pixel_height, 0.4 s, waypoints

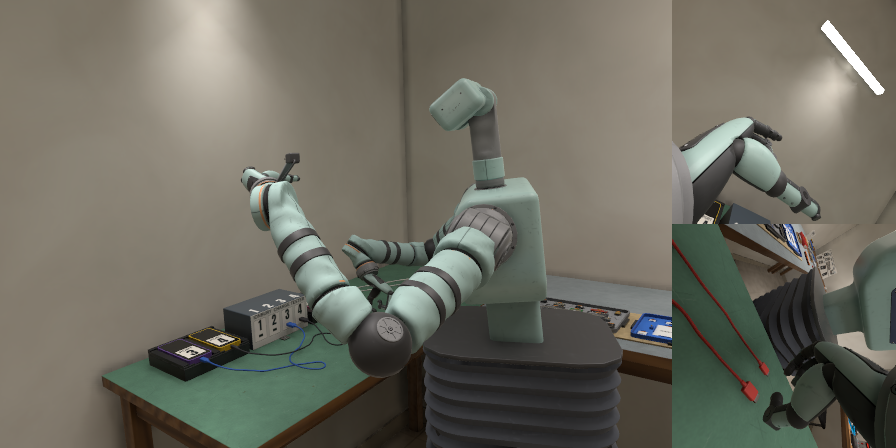R 98 499 1371, -19 94 -28, 82 -1 -58, 17, tips 14 19 90, 14 59 91, 5 37 62. L -132 70 1048, 35 -5 93, 92 20 -34, 61, tips 13 11 103, 13 -89 104, 5 -37 63. Base. Camera 566, -1 17 99, 100 5 0

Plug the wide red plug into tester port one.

R378322049500496500499t500500500i500500500m500500500 L272173496500500500499t500500500i501500500m500501501 B500500500
